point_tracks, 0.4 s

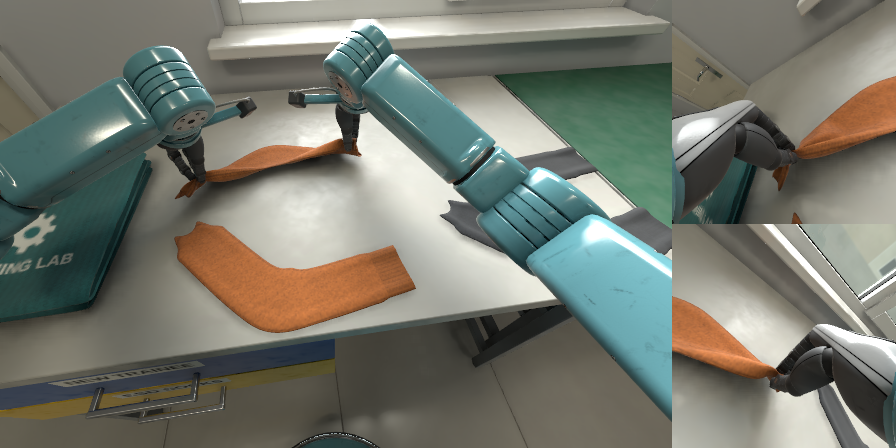R 25 -172 568, 0 58 81, 10 -81 58, 0, tips 14 34 125, 17 49 125, 4 49 125. L -254 -95 508, -4 59 80, 73 56 -38, 0, tips 13 -36 125, 18 -50 125, 3 -48 125. Base. Head 0 52. Camera 1194, 0 -62 -79
0: (349.3, 80.0, 0.470)
1: (346.7, 142.0, 0.562)
2: (347.4, 135.7, 0.574)
3: (0.014, 0.034, 0.125)
4: (0.017, 0.049, 0.125)
5: (0.004, 0.049, 0.125)
10: (166.7, 110.6, 0.411)
11: (199.0, 173.7, 0.504)
12: (193.0, 168.3, 0.512)
13: (0.013, -0.036, 0.125)
14: (0.018, -0.050, 0.125)
15: (0.003, -0.048, 0.125)
base: (0.000, 0.000, 0.000)
head: (0.002, 0.907)

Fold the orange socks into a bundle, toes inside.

0: (350.5, 78.8, 0.465)
1: (347.7, 141.7, 0.556)
2: (348.4, 135.5, 0.568)
3: (0.017, 0.055, 0.118)
4: (0.019, 0.036, 0.120)
5: (0.004, 0.044, 0.123)
10: (165.5, 108.7, 0.406)
11: (198.2, 172.9, 0.499)
12: (192.4, 167.4, 0.506)
13: (0.017, -0.058, 0.118)
14: (0.019, -0.036, 0.120)
15: (0.004, -0.042, 0.122)
